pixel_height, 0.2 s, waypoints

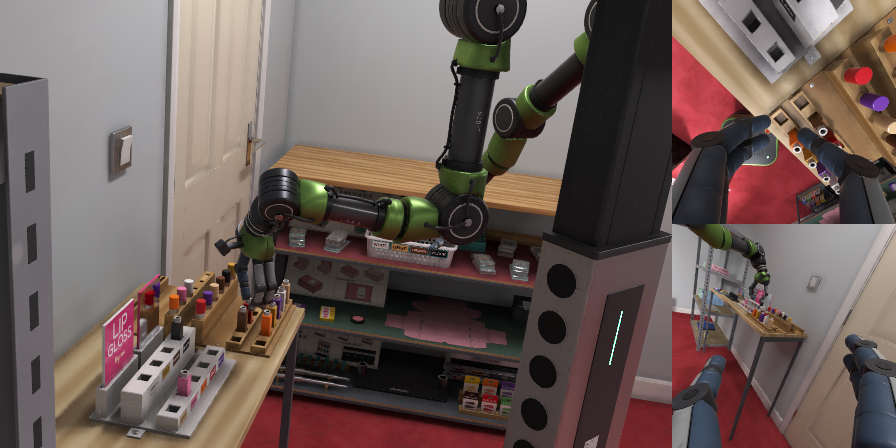R 270 592 1850, -77 -1 -63, -57 -43 70, 126, tips 0 -75 146, 12 74 147, -12 74 147. L -104 591 1319, 0 100 -1, -57 1 82, 29, tips 0 23 145, 12 -23 147, -12 -23 146. Base. Camera 705, 3 31 95, 100 -10 0

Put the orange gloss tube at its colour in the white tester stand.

R416227113500500500500i500500500m500500500 L263292105501500500499t500500500i500499500m500500500 B500500500
